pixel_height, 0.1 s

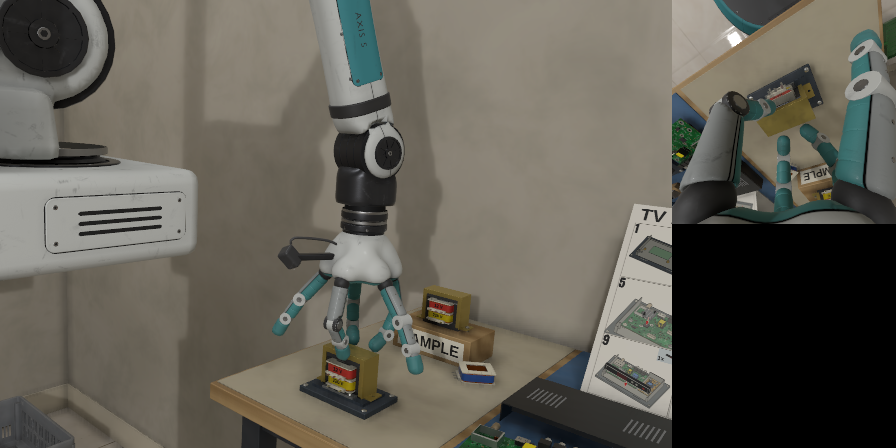R 42 284 751, -1 100 -2, 53 2 85, 42, tips 0 -29 146, 101 -33 139, 17 24 146, -17 22 146, -100 -32 139. Base. Camera 360, 1 17 99, 100 -6 0

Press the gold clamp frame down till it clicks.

R348328097502507499500t500500500i511496491m500500501r500500500l490497493
